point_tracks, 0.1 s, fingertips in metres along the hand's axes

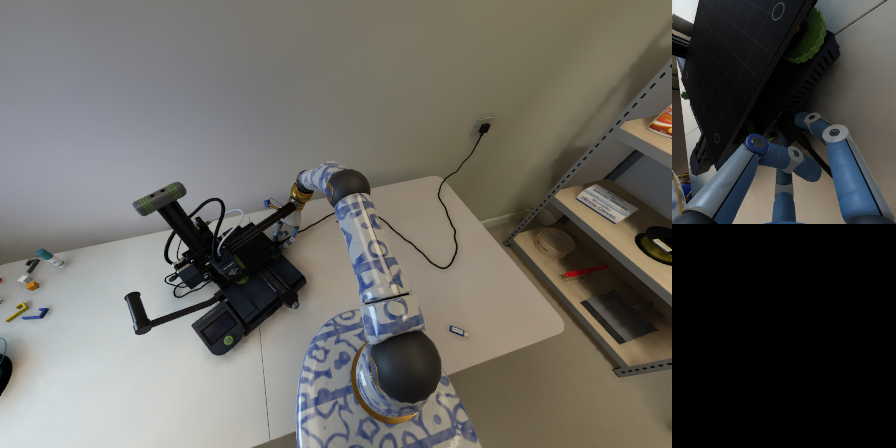R -216 66 902, -47 84 27, 47 -1 88, 32, tips 0 29 102, 18 13 151, -19 11 151. Base. Camera 1530, 0 -63 -78
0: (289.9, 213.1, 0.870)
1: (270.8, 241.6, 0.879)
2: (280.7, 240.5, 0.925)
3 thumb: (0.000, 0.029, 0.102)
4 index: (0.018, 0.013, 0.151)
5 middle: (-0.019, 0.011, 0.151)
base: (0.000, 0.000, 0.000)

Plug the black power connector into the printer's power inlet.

0: (287.7, 214.6, 0.868)
1: (270.0, 243.2, 0.881)
2: (277.1, 242.4, 0.914)
4 index: (0.006, 0.006, 0.147)
5 middle: (-0.006, 0.006, 0.147)
